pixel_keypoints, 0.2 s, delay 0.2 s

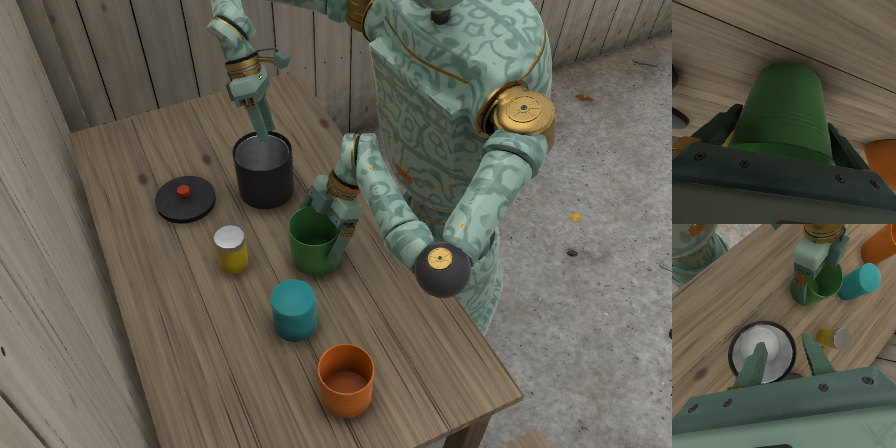R -143 -192 1333, 27 86 43, -12 48 -87, 49. L -40 30 1327, -41 77 48, 54 63 -56, 110. Base. Camera 1090, 0 -65 -76

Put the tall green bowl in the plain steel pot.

R410275500 L516412467508518468473455469
